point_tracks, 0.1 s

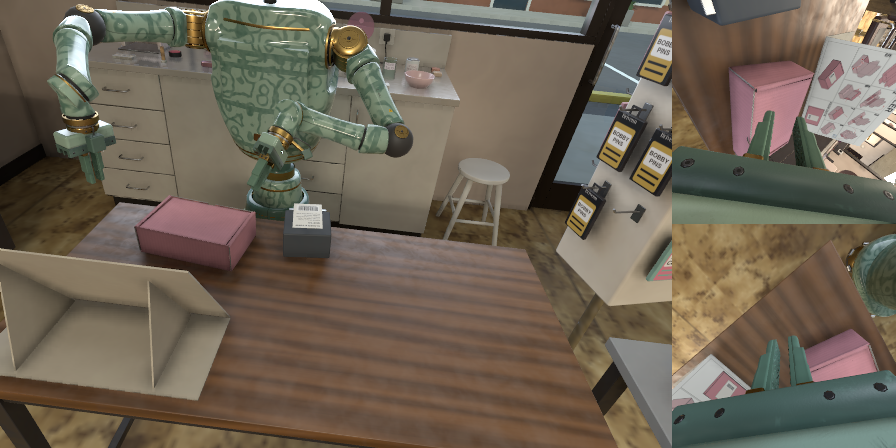R -575 -114 985, -11 83 55, 49 -44 75, 12. L -207 -102 1050, -43 88 -18, -10 -24 -96, 24. Base. Camera 686, 8 -82 -57
0: (82.5, 127.2, 0.918)
1: (87.7, 177.7, 0.972)
2: (100.3, 172.9, 0.997)
10: (275.3, 143.0, 1.071)
11: (251.0, 180.0, 1.028)
12: (256.1, 185.9, 1.071)
base: (0.000, 0.000, 0.000)

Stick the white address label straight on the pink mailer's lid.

0: (83.2, 126.7, 0.919)
1: (88.2, 177.1, 0.973)
2: (100.8, 172.4, 0.997)
10: (275.7, 142.7, 1.072)
11: (251.4, 179.7, 1.029)
12: (256.4, 185.5, 1.071)
base: (-0.020, 0.002, 0.097)
